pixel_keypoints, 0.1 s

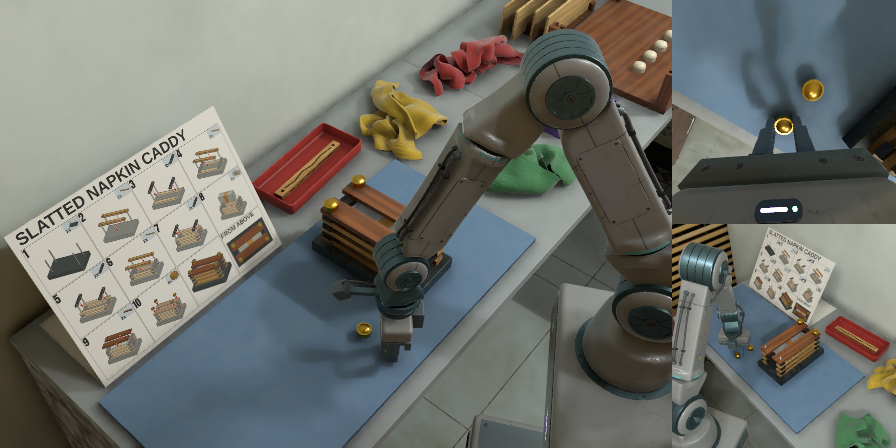R 94 208 1259, -1 69 73, 1 -73 69, 24. Base. Camera 1091, 0 -68 -73

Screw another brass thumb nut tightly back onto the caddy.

R560607488556680496554665482 B500500500
